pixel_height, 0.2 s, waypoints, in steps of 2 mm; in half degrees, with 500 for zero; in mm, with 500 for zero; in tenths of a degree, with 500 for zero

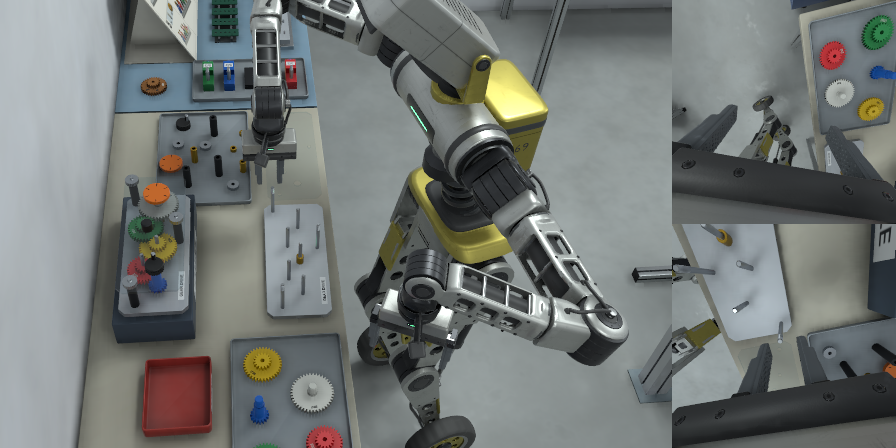R -81 1281 1230, 0 100 -1, -99 0 -11, 32. L 179 1169 734, 0 100 0, -95 0 33, 110. Base. Camera 2261, 4 76 65, 100 -5 0

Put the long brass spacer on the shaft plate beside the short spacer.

R259165485501500500500 L408349546500500500500 B500500500
